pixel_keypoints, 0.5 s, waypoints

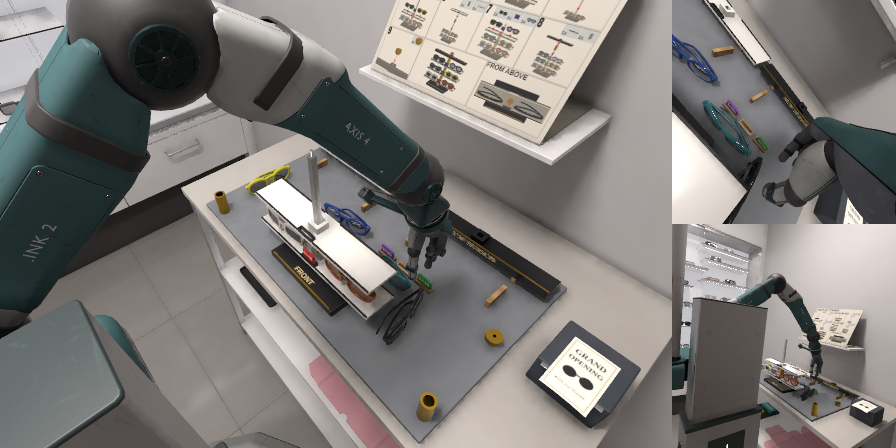R 157 78 716, -10 87 49, 71 -29 65, 22, tips 15 19 125, 15 70 126, 6 43 74. Base. Camera 712, -3 -70 -71

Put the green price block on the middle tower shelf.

R616489600592569600600563585t500512499i500491499m500500500 B500500500
